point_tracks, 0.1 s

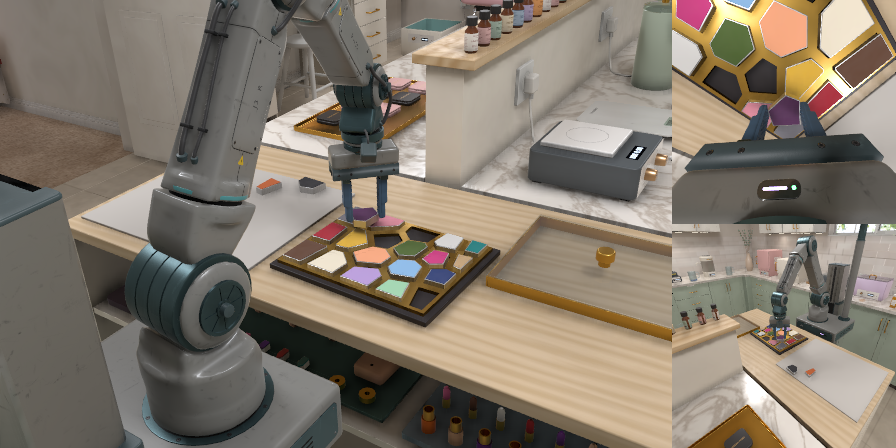R 50 -22 1201, 5 88 47, -99 12 -12, 45. Camera 609, -5 -88 -47
0: (362.0, 145.5, 1.145)
1: (382.6, 208.3, 1.205)
2: (345.5, 212.7, 1.197)

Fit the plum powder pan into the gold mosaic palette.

0: (378.3, 152.8, 1.122)
1: (396.0, 217.4, 1.180)
2: (363.5, 220.0, 1.178)
